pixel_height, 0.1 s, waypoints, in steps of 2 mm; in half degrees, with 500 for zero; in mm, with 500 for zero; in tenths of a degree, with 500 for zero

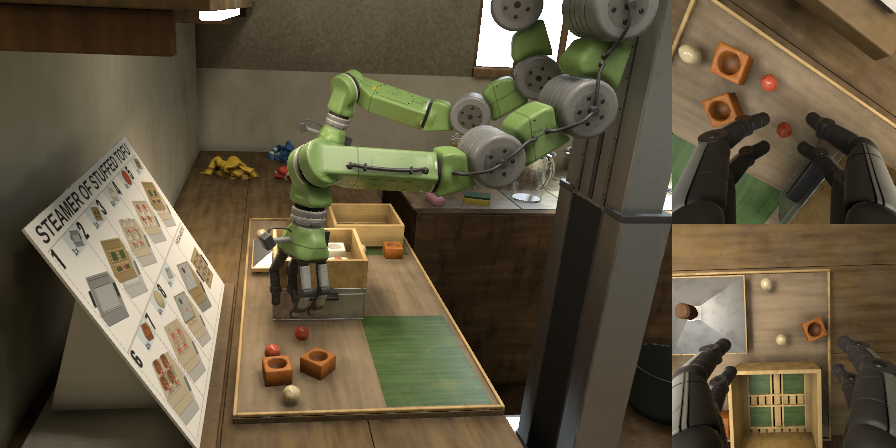R -33 427 1524, -29 96 -3, -11 0 99, 119, tips 18 -67 147, 18 67 147, -18 67 147, -18 -67 147. L -51 498 961, -11 99 -9, -60 0 80, 40, tips 20 32 148, 18 -24 147, -18 -24 146, -18 25 146. Base. Camera 1369, 1 34 94, 100 -4 0

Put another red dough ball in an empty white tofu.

R315179471501501499499t500501500i500500500m500500500r500500500 L294305433499500501501t500500500i500500500m500499500r500500499 B500500500
